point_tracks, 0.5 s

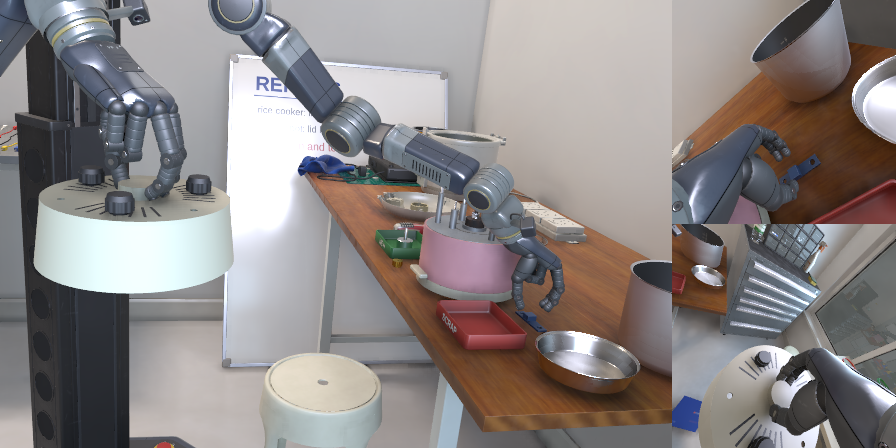R -202 -44 644, -9 96 28, 89 20 -41, 32, tips 15 24 124, 24 70 125, 7 71 125, -10 43 56, -22 42 51. L 358 144 1144, -9 96 28, -98 -3 -22, 35, tips 15 -24 124, 23 -74 125, 6 -74 125, -10 -40 64, -21 -39 58. Base. Camera 460, 9 -96 -28
0: (138.8, 59.4, 0.611)
1: (119.6, 175.3, 0.655)
2: (158.0, 184.2, 0.634)
3: (0.015, 0.024, 0.124)
4: (0.024, 0.070, 0.125)
5: (0.007, 0.071, 0.125)
6: (-0.010, 0.043, 0.056)
7: (-0.022, 0.042, 0.051)
10: (543.1, 239.3, 1.111)
11: (517.6, 301.9, 1.138)
12: (545.1, 301.9, 1.150)
13: (0.015, -0.024, 0.124)
14: (0.023, -0.074, 0.125)
15: (0.006, -0.074, 0.125)
16: (-0.010, -0.040, 0.064)
17: (-0.021, -0.039, 0.058)
base: (0.000, 0.000, 0.000)

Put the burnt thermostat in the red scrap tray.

0: (138.6, 58.8, 0.611)
1: (124.9, 176.1, 0.652)
2: (152.0, 182.3, 0.637)
3: (0.018, 0.051, 0.116)
4: (0.022, 0.057, 0.122)
5: (0.006, 0.058, 0.120)
7: (-0.021, 0.041, 0.052)
10: (547.6, 176.8, 1.092)
11: (517.6, 240.6, 1.126)
12: (553.9, 244.0, 1.125)
13: (0.015, -0.016, 0.124)
14: (0.023, -0.077, 0.126)
15: (0.006, -0.077, 0.125)
16: (-0.010, -0.040, 0.066)
17: (-0.021, -0.039, 0.060)
